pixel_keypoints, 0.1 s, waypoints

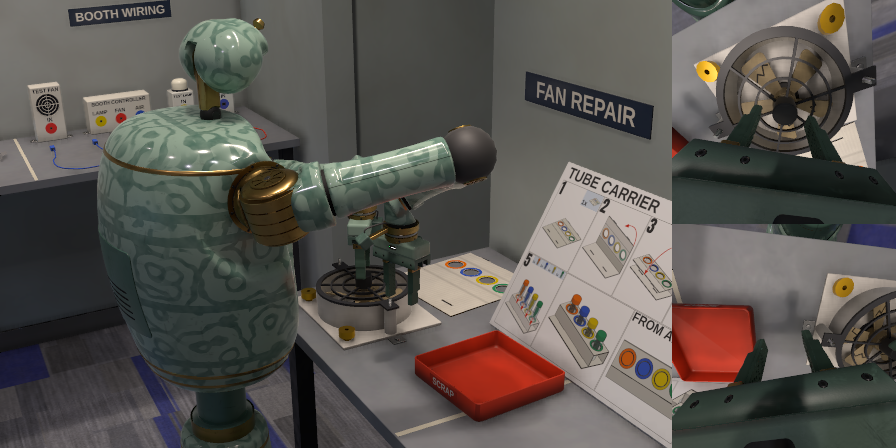R 129 138 1788, 3 93 36, -69 -24 68, 49. L 59 94 1990, 4 93 36, 16 -36 92, 61. Base. Camera 911, -4 -93 -36

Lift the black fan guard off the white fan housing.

R564519500 L524500504528564504523588504 B500500500
